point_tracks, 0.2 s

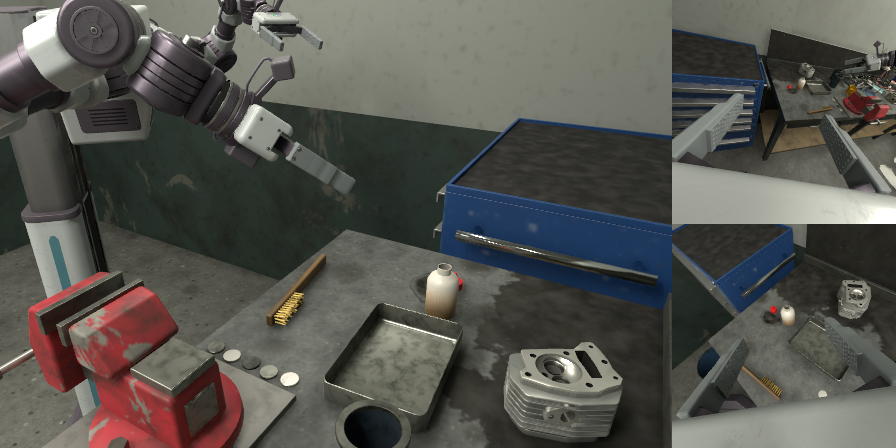R -14 -69 670, 75 43 50, 39 32 -86, 104. L -89 -439 1222, 58 62 -53, -78 24 -58, 104. Camera 1358, 0 -90 -43
0: (249.4, 123.9, 0.610)
1: (309.0, 161.2, 0.723)
2: (343.3, 183.0, 0.616)
10: (273.0, 22.9, 1.285)
11: (276.7, 43.8, 1.186)
12: (318.6, 42.4, 1.258)

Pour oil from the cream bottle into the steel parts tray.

0: (296.2, 143.5, 0.646)
1: (352.5, 181.1, 0.750)
2: (375.8, 212.0, 0.639)
10: (272.9, 23.0, 1.286)
11: (276.7, 43.9, 1.186)
12: (318.6, 42.4, 1.258)
